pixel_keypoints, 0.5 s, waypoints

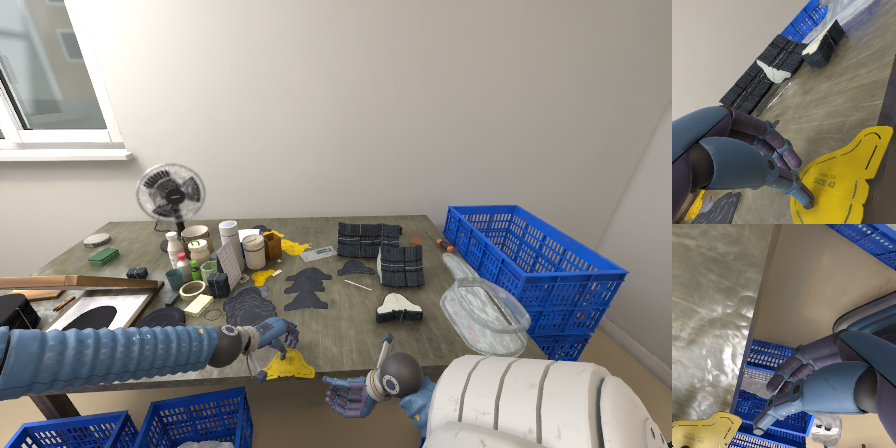R -13 418 725, -86 11 49, 29 91 30, 25, tips 15 22 144, 23 61 142, 6 61 142, -10 62 137. L -142 361 801, 20 72 66, -56 64 -53, 23, tips 14 -23 144, 23 -61 142, 6 -61 142, -10 -62 138. Camera 704, 1 -90 -45

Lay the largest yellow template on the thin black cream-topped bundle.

R537751500491727498496749501t500500500m500500500r500500500 L439667475448708474460684480t500502500i500500500m500500500
